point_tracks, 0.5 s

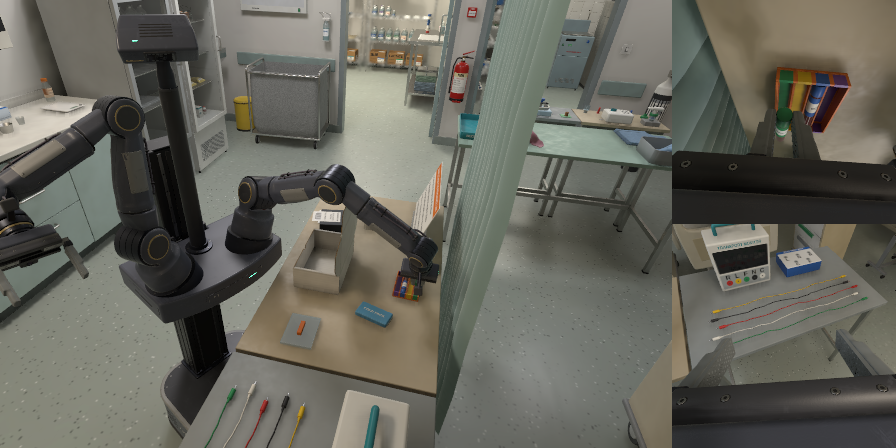R -558 119 786, 64 76 -16, -57 33 -75, 110. L 270 193 1325, 11 51 86, -96 -18 23, 16. Base. Camera 1771, 3 -84 -55
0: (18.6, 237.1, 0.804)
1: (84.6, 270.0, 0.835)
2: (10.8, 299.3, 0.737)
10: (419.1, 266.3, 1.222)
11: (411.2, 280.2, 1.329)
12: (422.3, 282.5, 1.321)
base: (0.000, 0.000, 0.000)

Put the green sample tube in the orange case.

0: (18.6, 237.0, 0.805)
1: (84.6, 270.0, 0.835)
2: (10.8, 299.2, 0.737)
10: (418.9, 272.6, 1.240)
11: (409.1, 285.7, 1.347)
12: (422.9, 288.7, 1.337)
